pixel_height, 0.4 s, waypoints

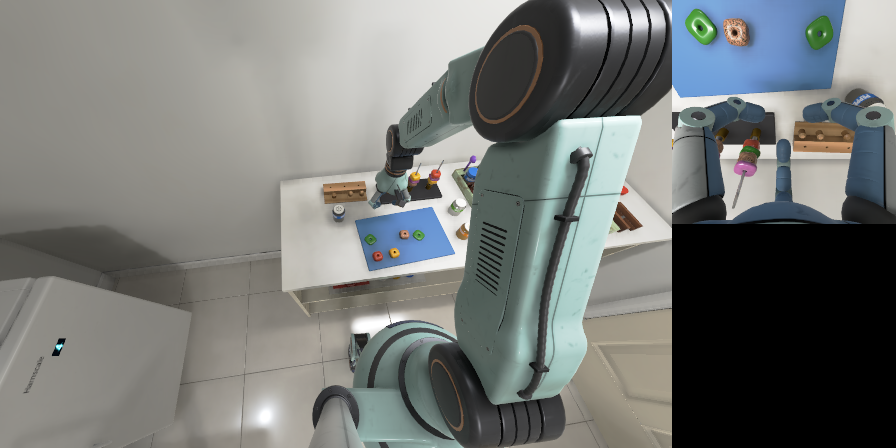R 163 615 435, 0 100 1, -93 0 38, 46, tips 0 -31 133, 27 15 132, -28 15 132. Base. Camera 731, 0 87 49, 100 0 0

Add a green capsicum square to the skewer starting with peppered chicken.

R371235042500500500501t500500500i499500500m500500500
